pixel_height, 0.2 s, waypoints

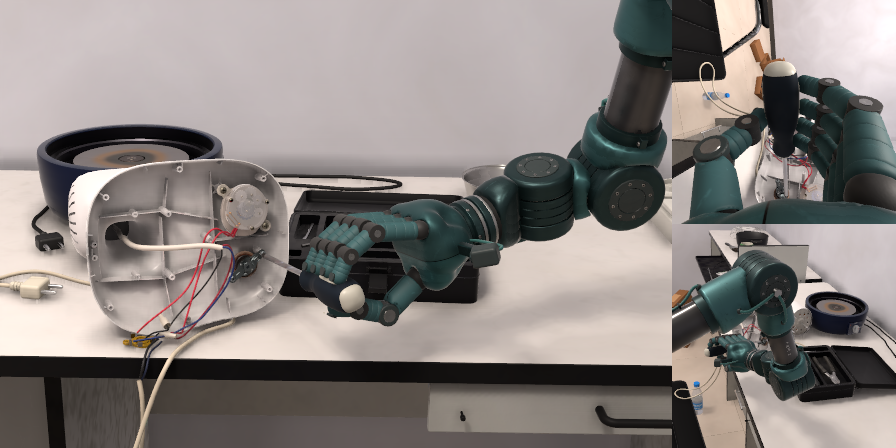R 9 399 970, -87 24 -43, -29 -96 4, 24, tips 0 -23 145, 35 18 146, 12 19 146, -12 18 146, -35 16 146. Camera 510, 1 33 94, 100 -2 0

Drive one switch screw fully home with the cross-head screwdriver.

R336281113507498484485t500527489i500488496m500486495r500489496l500490496
